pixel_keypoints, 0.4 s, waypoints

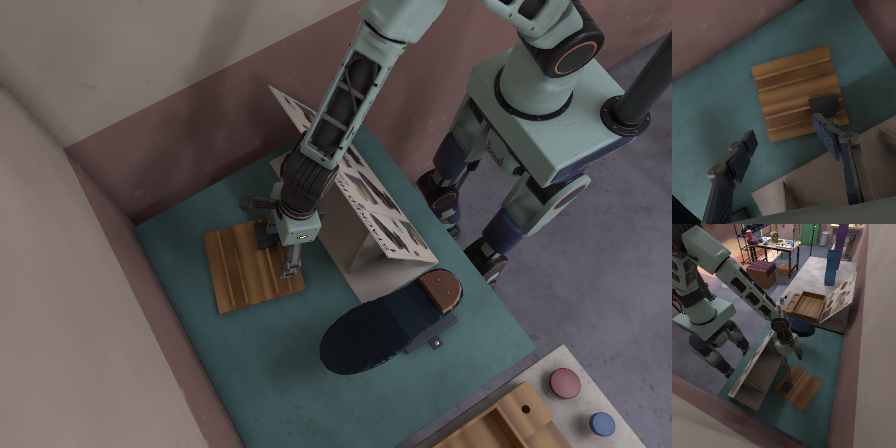R -110 49 1059, -26 45 85, -28 -88 38, 85. Base. Camera 1130, -3 -39 -92

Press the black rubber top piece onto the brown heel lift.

R440459596436532589427467587 B500500500
